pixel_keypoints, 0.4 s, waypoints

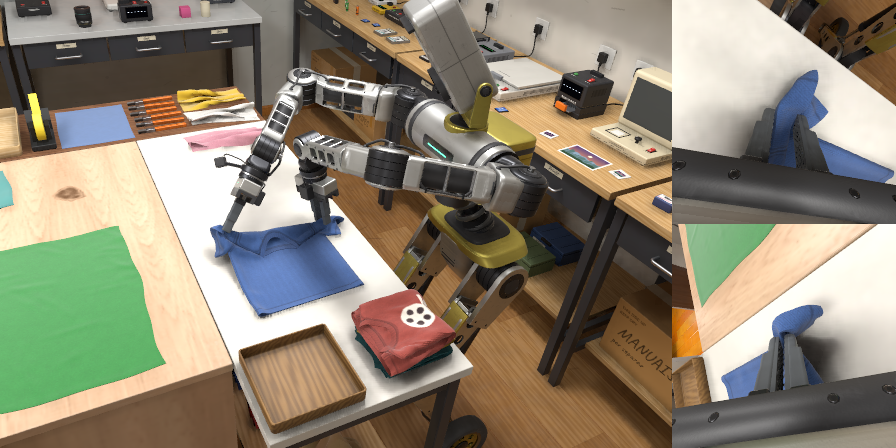R -259 7 1389, -44 90 -5, -28 -9 96, 4. L -36 -16 1519, 15 84 53, 69 29 -66, 23. Base. Camera 1767, 5 -81 -58

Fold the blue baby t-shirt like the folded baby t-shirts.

R414436500392504497391502502 L488410483496478484482468486 B500500500
